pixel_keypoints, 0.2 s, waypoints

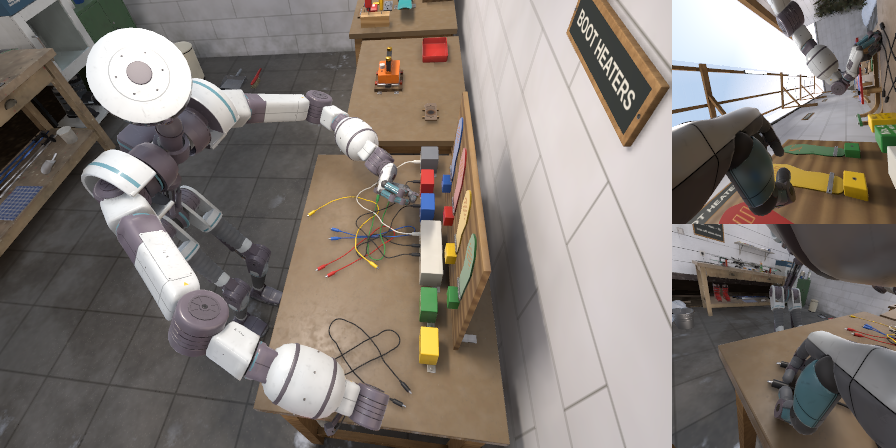R -58 494 1063, -29 65 70, -47 -73 49, 0, tips 25 45 133, 27 73 136, 9 55 93. L 240 -70 1140, 72 53 -45, 60 -16 78, 11, tips 24 -36 133, 26 -80 136, 9 -54 93. Base. Camera 1127, -11 -62 -78

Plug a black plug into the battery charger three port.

R490729502481756502478746502t500501499i501496498m500500500 L545438500578464503572466497t500500500i500500500m500500500 B500500500
